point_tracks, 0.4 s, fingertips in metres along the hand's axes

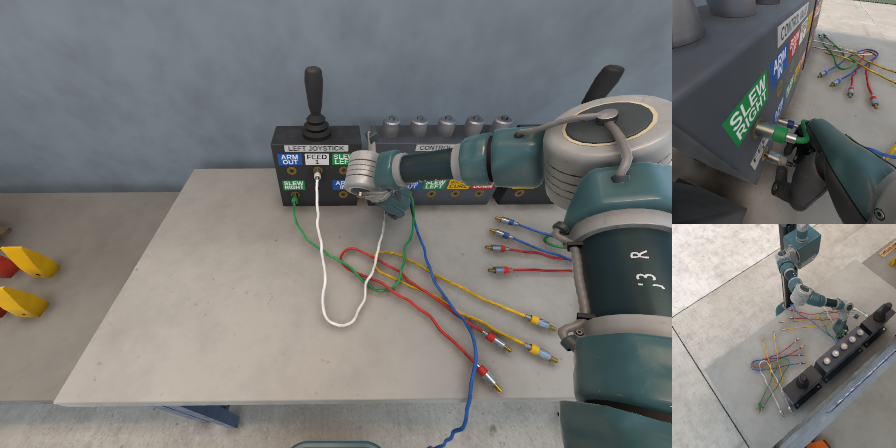R 130 -56 707, -15 22 96, 99 11 13, 8, tips 17 30 107, 18 63 107, 7 43 70, -10 41 63, -21 39 58. Base. Head 0 47. Camera 520, 0 -68 -73
0: (400.3, 186.6, 0.592)
1: (378.0, 201.6, 0.706)
2: (388.0, 202.9, 0.709)
3 thumb: (0.017, 0.030, 0.107)
4 index: (0.018, 0.063, 0.107)
5 middle: (0.007, 0.043, 0.070)
6 ring: (-0.010, 0.041, 0.063)
7 little: (-0.021, 0.039, 0.058)
base: (0.000, 0.000, 0.000)
head: (-0.001, 0.821)

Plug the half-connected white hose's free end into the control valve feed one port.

0: (400.9, 188.7, 0.587)
1: (377.4, 203.5, 0.701)
2: (389.2, 204.9, 0.705)
3 thumb: (0.017, 0.028, 0.106)
4 index: (0.017, 0.068, 0.107)
5 middle: (0.007, 0.044, 0.074)
6 ring: (-0.010, 0.041, 0.065)
7 little: (-0.021, 0.039, 0.059)
